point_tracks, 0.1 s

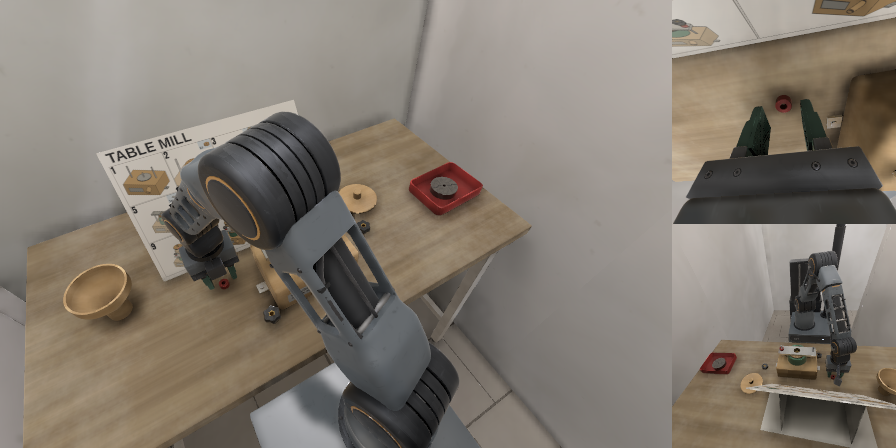R -254 111 718, 0 64 77, 86 -39 33, 40. Base. Camera 662, 0 -65 -76
0: (202.2, 240.9, 0.626)
1: (205.5, 279.9, 0.708)
2: (232.2, 267.9, 0.728)
base: (0.000, 0.000, 0.000)

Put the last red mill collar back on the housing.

0: (205.3, 246.9, 0.640)
1: (208.1, 284.5, 0.722)
2: (234.2, 272.6, 0.742)
base: (0.000, 0.000, -0.001)
